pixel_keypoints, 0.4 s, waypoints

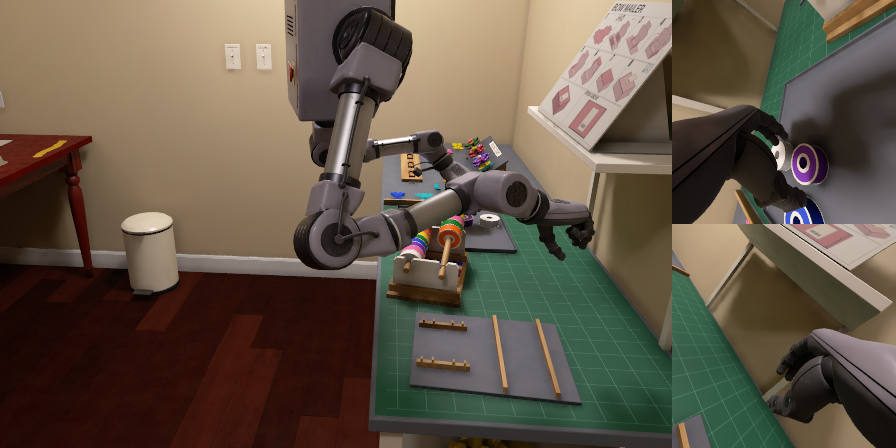R 449 45 1094, 42 81 41, 82 -53 21, 30, tips 15 24 124, 22 69 125, 5 69 126, -11 40 66, -27 38 59. L 394 -55 1749, 30 76 58, -64 -29 71, 74, tips 15 -2 124, 24 -91 125, 5 -91 126, -11 -40 66, -27 -38 59. Base. Camera 670, 0 -93 -38

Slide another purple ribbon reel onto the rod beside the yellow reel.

R714456500t500500501i500500500r500500499l500500500 L618437505615478503636489507t500496500i500504500m500504500r500500500l500500500 B500500500
